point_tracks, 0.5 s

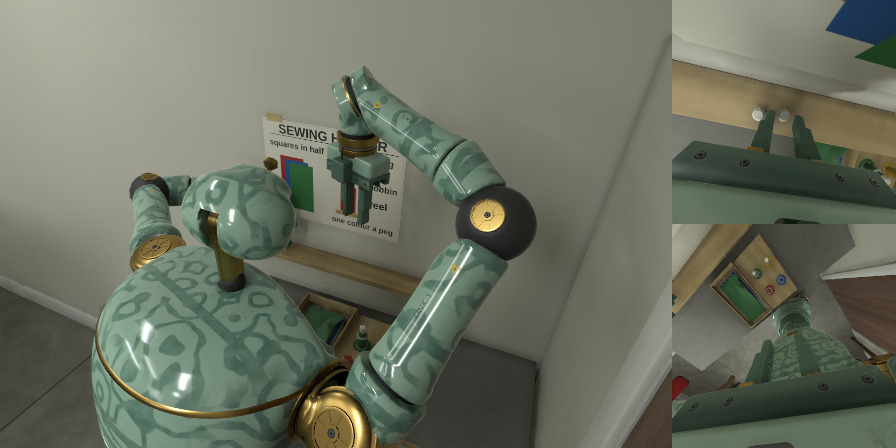R 36 -21 774, 0 85 53, 63 42 -65, 30. L -162 53 1316, 13 63 77, 91 24 -35, 26. Base. Camera 1749, 1 -85 -53
0: (356.7, 149.5, 0.710)
1: (345.7, 206.2, 0.790)
2: (364.1, 217.2, 0.757)
10: (273.1, 215.3, 1.224)
11: (289.0, 242.2, 1.307)
12: (276.1, 238.5, 1.324)
base: (0.000, 0.000, 0.000)

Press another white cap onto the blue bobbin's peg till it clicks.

0: (356.7, 149.5, 0.710)
1: (345.6, 206.2, 0.790)
2: (364.0, 217.2, 0.757)
10: (274.1, 218.2, 1.233)
11: (289.8, 244.8, 1.317)
12: (277.0, 241.1, 1.333)
